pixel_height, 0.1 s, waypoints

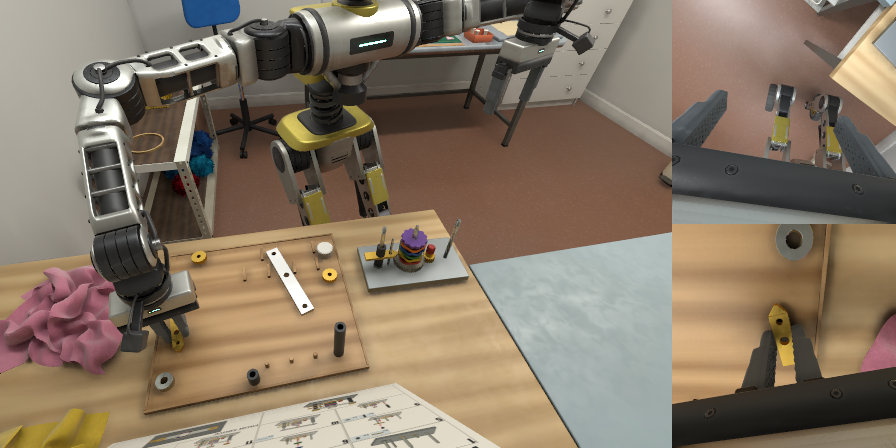R -264 552 284, 0 100 0, -91 0 -41, 17. L 371 316 692, 0 100 0, -84 0 -55, 110. Base. Camera 571, 2 71 71, 100 -2 0

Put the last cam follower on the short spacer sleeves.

R219299067500480501483 L507100256 B500500500
